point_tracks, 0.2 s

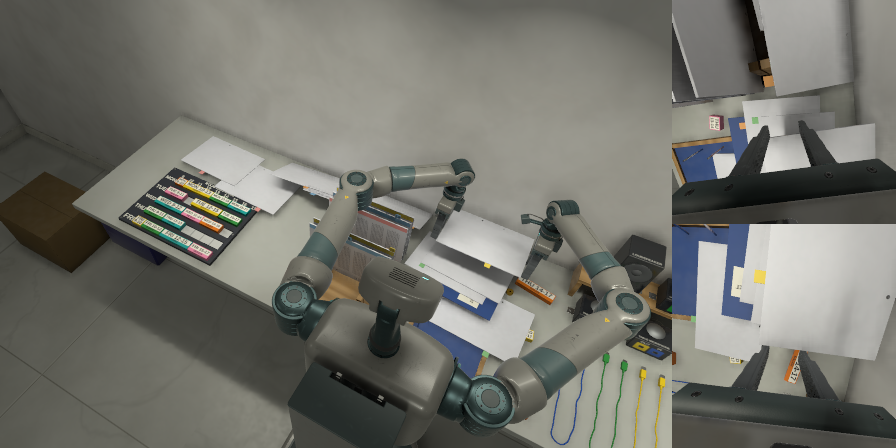R 635 149 1510, -10 71 70, 50 -57 65, 54. L 360 20 1609, -12 69 71, 50 -58 65, 54. Base. Camera 1387, 2 -63 -77
0: (542.0, 243.5, 1.427)
1: (524.4, 275.4, 1.486)
2: (529.5, 261.2, 1.535)
10: (447.1, 204.0, 1.524)
11: (440.7, 222.5, 1.633)
12: (433.2, 234.8, 1.585)
base: (0.000, 0.000, 0.000)

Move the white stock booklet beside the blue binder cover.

0: (533.4, 252.5, 1.471)
1: (515.7, 282.6, 1.531)
2: (520.7, 268.5, 1.579)
10: (444.9, 214.6, 1.562)
11: (439.5, 232.4, 1.671)
12: (432.2, 244.7, 1.623)
